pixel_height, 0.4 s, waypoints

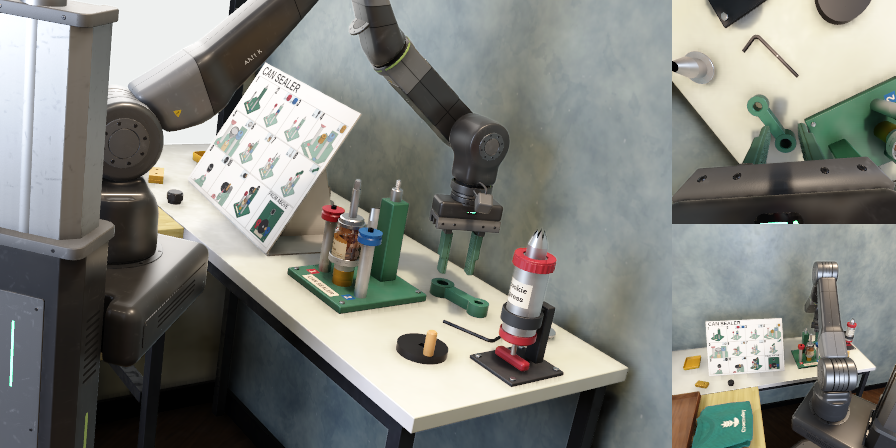R 290 568 1509, 0 100 0, -98 0 -18, 38. Base. Camera 642, 5 33 94, 99 -14 0

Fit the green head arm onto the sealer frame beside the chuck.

R464275054500442500500 B500500500
